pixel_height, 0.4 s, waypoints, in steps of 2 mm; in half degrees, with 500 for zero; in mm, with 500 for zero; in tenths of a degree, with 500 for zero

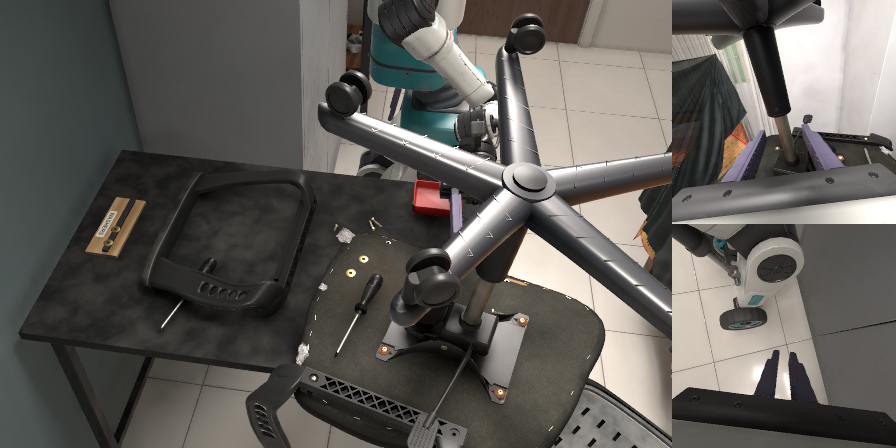R 221 1396 1856, -20 96 -20, -86 -8 50, 18. L 255 844 759, -4 26 -96, -100 0 5, 65. Base. Camera 1845, 1 72 70, 100 -2 0

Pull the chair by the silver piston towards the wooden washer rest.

R394117224 L482274495500499506495 B500500500
